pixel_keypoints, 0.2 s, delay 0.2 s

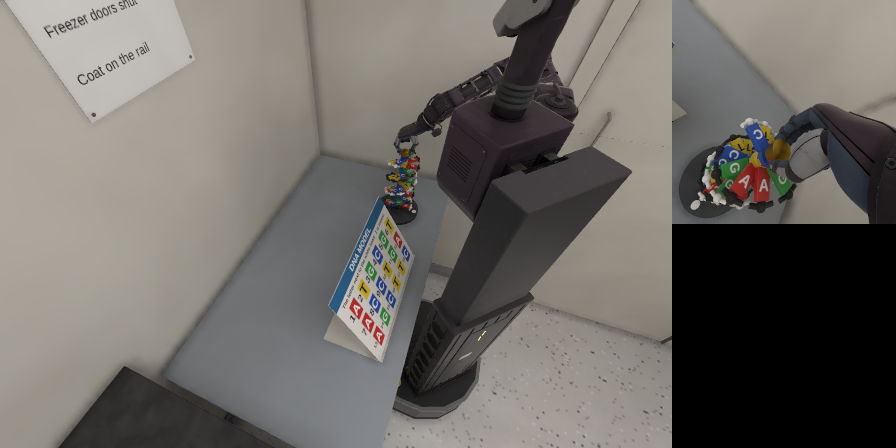R 248 -259 1117, 6 65 76, -96 -18 22, 19, tips 11 23 104, 20 55 105, 6 54 105, -8 34 50, -18 33 45. Base. Camera 1752, -5 -65 -76

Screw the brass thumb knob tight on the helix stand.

R572346500570393499565389501t506521493i499490497m499488495r500502497l500501498 B500500500
